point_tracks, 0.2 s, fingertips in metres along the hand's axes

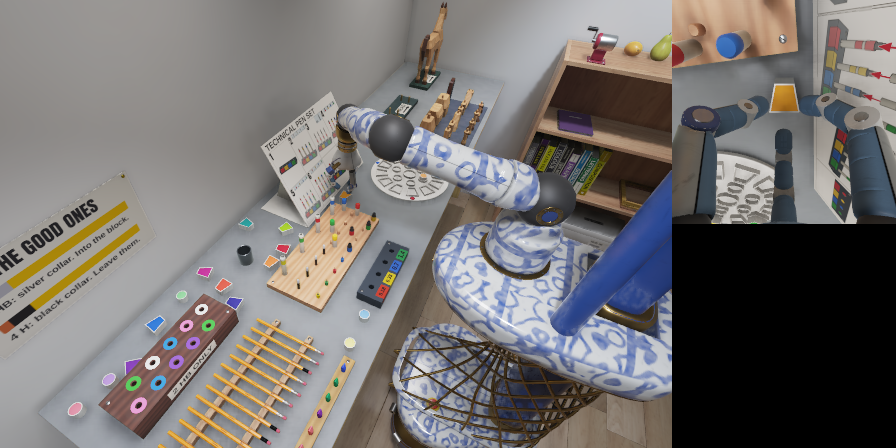R 32 -128 1211, -2 71 70, -42 -64 64, 33, tips 0 -24 146, 21 12 146, -21 12 147. Base. Camera 822, 2 -71 -70
0: (346.0, 154.7, 1.127)
1: (348.0, 189.5, 1.194)
2: (341.2, 180.4, 1.228)
3 thumb: (0.000, -0.024, 0.146)
4 index: (0.021, 0.012, 0.146)
5 middle: (-0.021, 0.012, 0.147)
base: (0.000, 0.000, 0.000)

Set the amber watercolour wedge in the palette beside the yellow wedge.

0: (346.3, 155.3, 1.129)
1: (348.1, 190.0, 1.196)
2: (341.3, 180.8, 1.230)
5 middle: (-0.021, 0.012, 0.146)
